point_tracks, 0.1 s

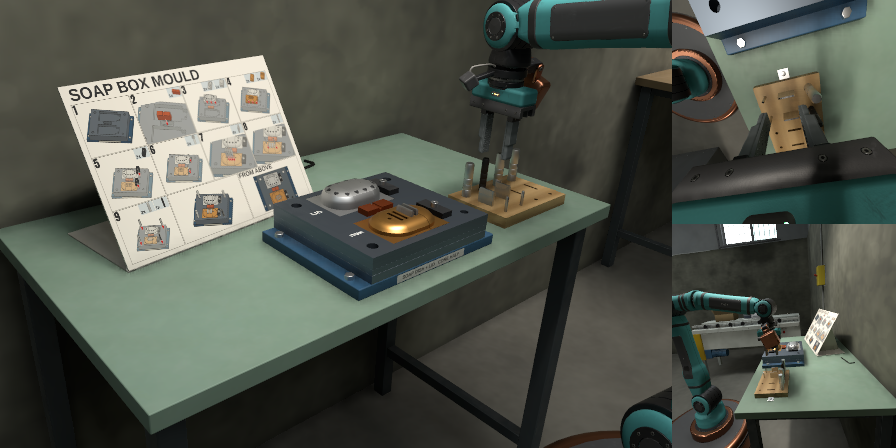R 297 -139 1220, -5 91 42, -65 -34 68, 41. Camera 1332, 3 -91 -42
0: (504.2, 84.1, 1.170)
1: (507.8, 152.7, 1.199)
2: (481.3, 144.0, 1.241)

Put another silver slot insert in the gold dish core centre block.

0: (512.2, 103.0, 1.214)
1: (515.8, 168.6, 1.244)
2: (490.0, 159.6, 1.285)
